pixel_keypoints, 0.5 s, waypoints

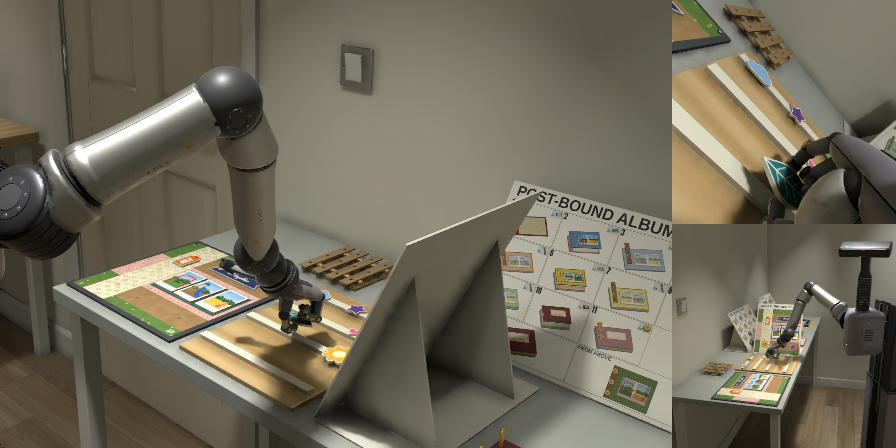R -59 179 1440, -1 93 37, 75 -24 62, 7, tips 13 26 89, 17 53 90, 6 38 53, -8 36 47. Base. Camera 1509, 3 -94 -35

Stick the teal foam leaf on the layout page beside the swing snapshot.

R423533521420631521430627517t501501500i500500500m500500500r500499501 B500500500
